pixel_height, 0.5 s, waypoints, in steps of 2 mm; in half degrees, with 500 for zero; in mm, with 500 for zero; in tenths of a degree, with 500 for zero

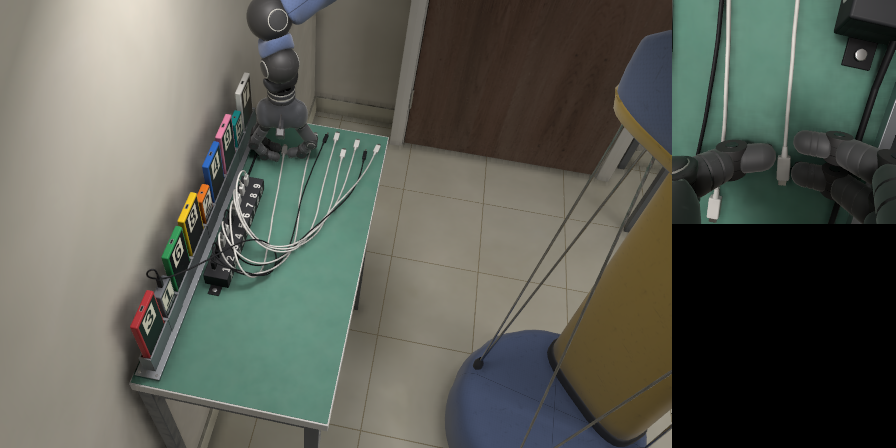R -77 1087 1033, 1 100 0, -100 1 6, 14, tips 0 -19 159, 15 18 160, -15 18 160. Base. Camera 1889, 3 79 61, 100 -4 0

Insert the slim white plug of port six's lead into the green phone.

R283155399500500500490t500505500i500495500m500495500 B500500500
